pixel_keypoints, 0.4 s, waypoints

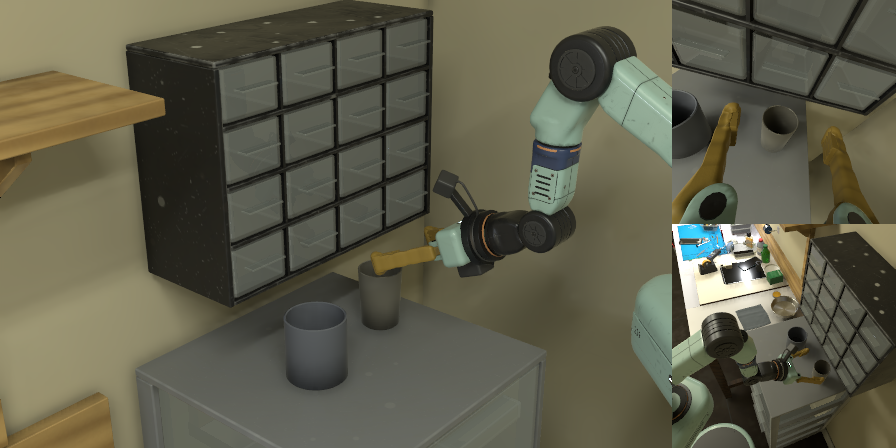R 97 34 1287, -68 14 72, 67 -29 68, 100. Camera 1531, -2 -92 -38

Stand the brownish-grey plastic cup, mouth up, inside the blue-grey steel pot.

R636525507538562507593521506
